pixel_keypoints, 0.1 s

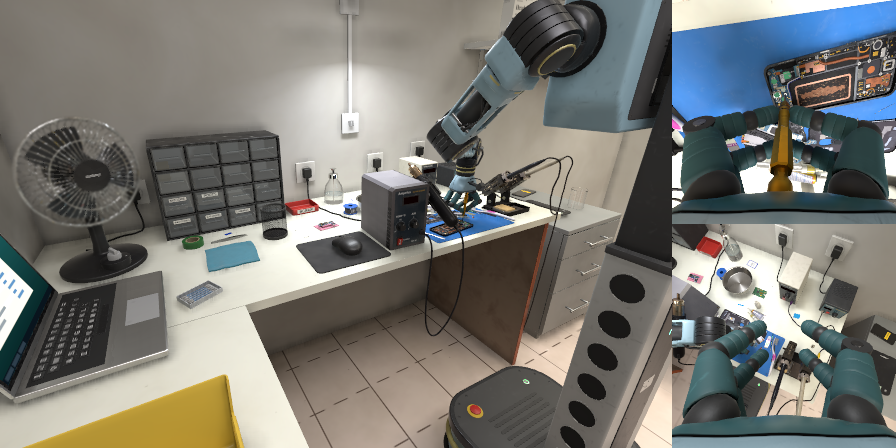R 575 -438 1137, -49 57 66, 62 -31 72, 35, tips 19 -26 131, 19 26 131, -19 26 131, -19 -26 131. L 426 -39 1175, 2 92 38, -94 14 -30, 5, tips 19 10 109, 19 -10 109, -19 -6 107, -19 6 107. Base. Camera 1214, -2 -92 -39

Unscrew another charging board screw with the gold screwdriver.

R702255500668303503672302497t500500500m500500500r500499500 L626432499618483499626481501t500502500i500498500m500498500r500502500 B500500500
